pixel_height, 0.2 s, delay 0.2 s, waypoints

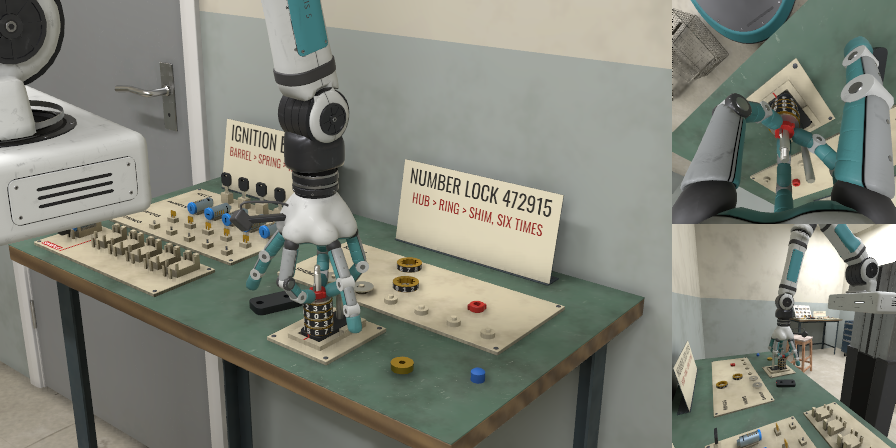R -31 532 1136, 0 100 0, 69 0 73, 18, tips 0 -17 134, 96 -31 142, 10 14 132, -10 14 132, -93 -31 143. Base. Camera 593, -1 35 94, 100 1 0

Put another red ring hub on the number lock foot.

R317297058500498501486t500503497i500500500m497496497r501498499l500500500 B501500500
